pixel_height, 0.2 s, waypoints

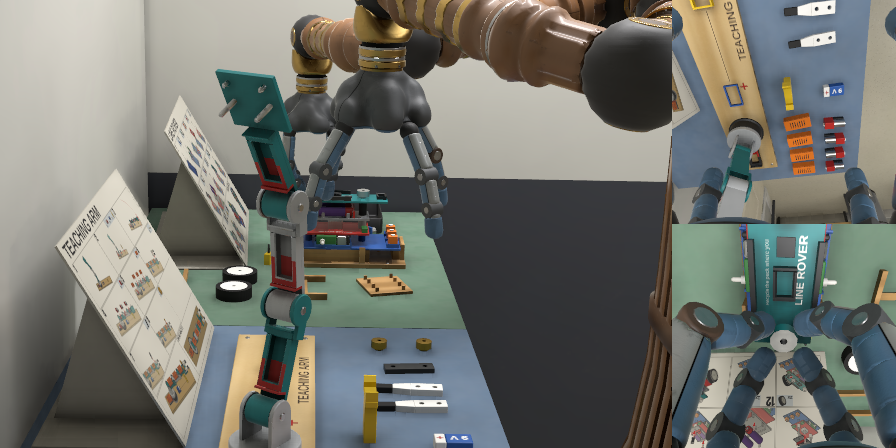R -38 501 2103, 0 100 0, -67 0 -74, 30, tips 0 -24 179, 25 0 179, 0 25 179, -24 0 179. L 62 365 1417, 0 100 0, 79 0 61, 195, tips 0 110 179, 110 0 179, 0 -110 179, -110 0 179. Base. Camera 652, 1 27 96, 100 -2 0

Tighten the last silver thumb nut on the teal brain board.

R309184149500469500500t500500499i500500500m500500500r500500500 L376205287 B500500500
